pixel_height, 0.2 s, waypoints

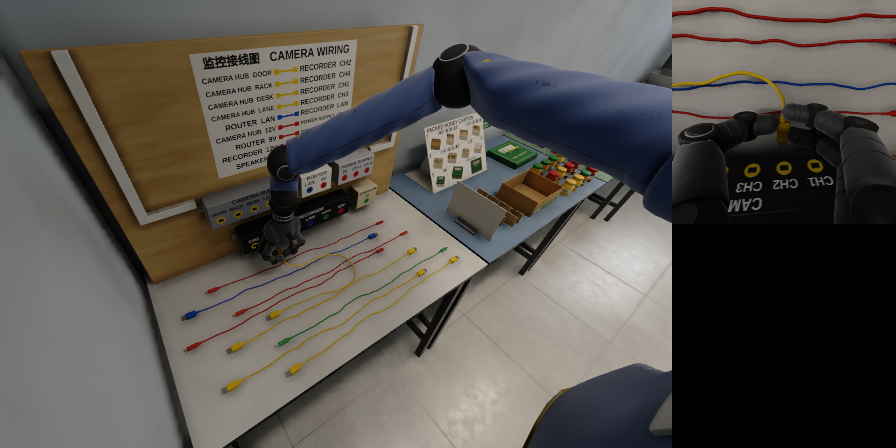R -135 753 651, -10 100 3, -87 -7 -49, 6, tips 0 -17 159, 15 7 160, -15 16 160. Base. Camera 822, 4 68 74, 100 -6 0

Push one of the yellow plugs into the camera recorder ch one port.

R266258063500491501494t500520487i500483490m500484491 B500500500
